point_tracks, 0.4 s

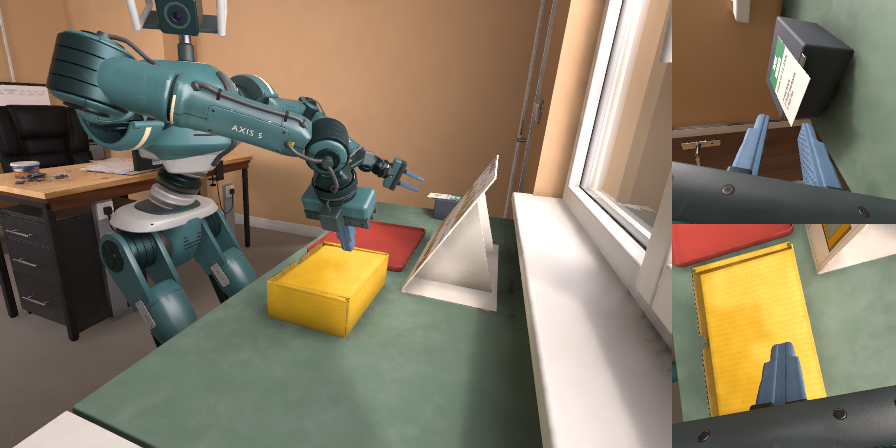R 22 34 674, 16 69 71, 91 16 -37, 0. L 306 -148 1401, 92 39 7, -39 83 41, 31. Base. Camera 380, 3 -95 -30
0: (336.2, 192.0, 0.589)
1: (341.9, 240.9, 0.677)
2: (352.2, 242.9, 0.670)
10: (387.8, 170.3, 1.392)
11: (413.6, 189.2, 1.411)
12: (420.1, 177.4, 1.390)
base: (0.000, 0.000, 0.000)

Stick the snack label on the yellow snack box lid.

0: (336.2, 192.1, 0.589)
1: (341.9, 240.9, 0.677)
2: (352.3, 243.0, 0.670)
10: (389.3, 184.5, 1.410)
11: (418.5, 197.8, 1.419)
12: (422.4, 185.2, 1.400)
